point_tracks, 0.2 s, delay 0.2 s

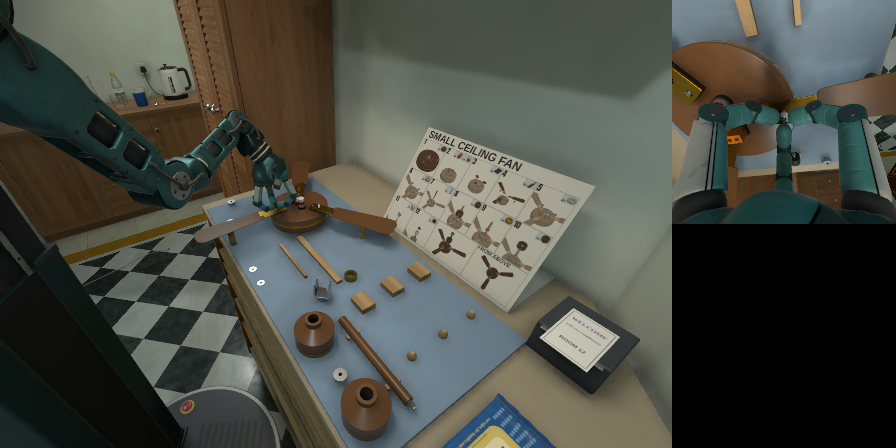R -174 -48 914, 2 81 59, -99 -5 12, 12, tips 0 -15 136, 12 7 136, -12 7 136. Base. Camera 566, -2 -81 -58
0: (268.1, 168.4, 0.844)
1: (279.7, 206.7, 0.912)
2: (268.9, 206.1, 0.916)
3: (0.000, -0.015, 0.136)
4: (0.012, 0.007, 0.136)
5: (-0.012, 0.007, 0.136)
base: (0.000, 0.000, 0.000)

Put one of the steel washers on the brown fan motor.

0: (268.4, 170.7, 0.847)
1: (277.9, 208.6, 0.916)
2: (271.2, 208.2, 0.919)
3: (0.000, -0.012, 0.134)
4: (0.009, 0.004, 0.134)
5: (-0.008, 0.004, 0.133)
